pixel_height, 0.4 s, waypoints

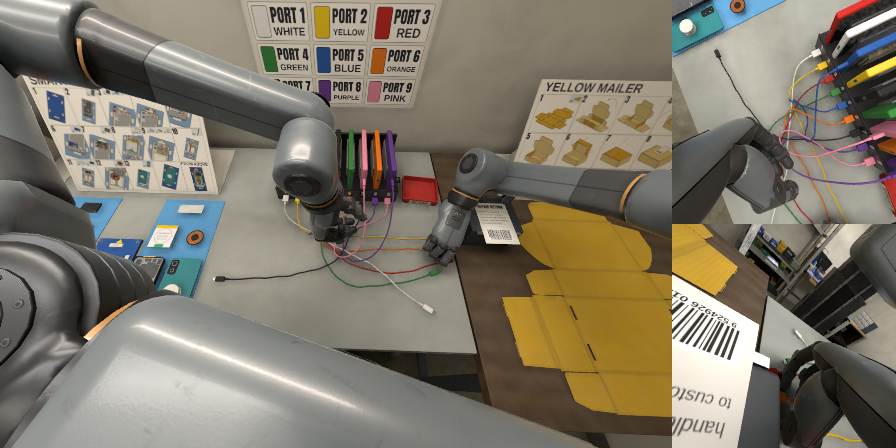R 255 575 284, -12 99 1, -42 -4 -91, 8, tips 17 29 108, 25 63 109, 6 44 75, -13 40 66. L 37 417 273, 74 64 20, 64 -77 8, 15, tips 17 -31 124, 25 -63 125, 6 -63 125, -13 -40 66. Base. Head 18 58. Camera 577, 0 84 54, 100 0 0

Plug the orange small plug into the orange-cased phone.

R440250001500500500501t500500500i500500500m500500500r500500500 L354220159500500500499t500500500i500501499r500500500 E500500
